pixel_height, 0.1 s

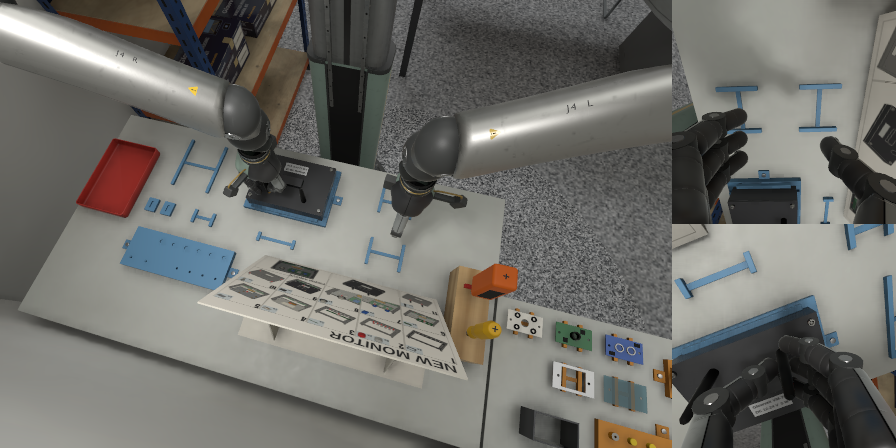R -178 692 358, -9 99 6, -86 -11 50, 9, tips 0 -14 145, 23 5 146, 0 12 148, -23 7 146. L 130 659 267, 1 100 1, -36 1 -93, 69, tips 0 44 145, 23 -43 147, 0 -43 147, -23 -43 147. Base. Camera 789, -2 94 35, 100 2 0

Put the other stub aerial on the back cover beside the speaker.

R265184092501500503491t500504499i500500500m500495498r500500500 L401213130500500500501t500500500 B500500500
